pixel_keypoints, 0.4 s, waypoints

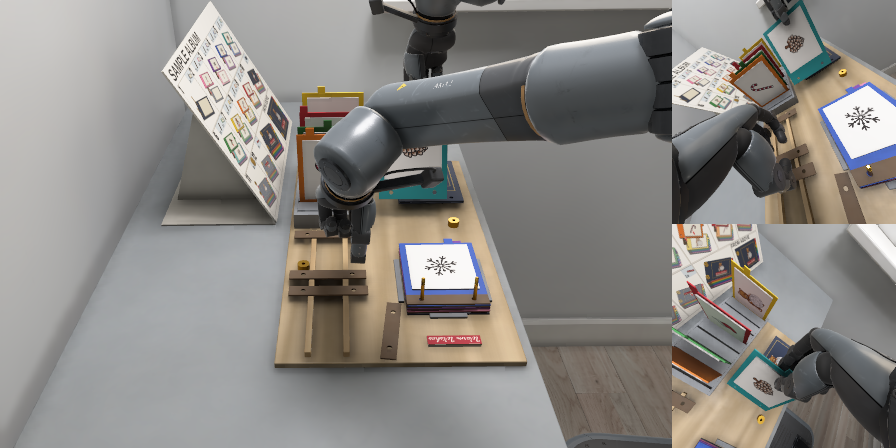R 130 -180 1063, 0 98 18, 2 -18 98, 0, tips 16 40 123, 24 56 124, 6 55 124, -13 42 57. L 24 33 898, 3 85 53, 18 52 -84, 11, tips 17 -27 108, 26 -66 109, 6 -43 75, -13 -40 66. Base. Camera 582, -1 -85 -53

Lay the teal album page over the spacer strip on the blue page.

R587247505588356470587361471t502517493i499492497m500492496r500500500 L469433543475556539471535542t500500500i500500500m500500499r500500500 B500500500
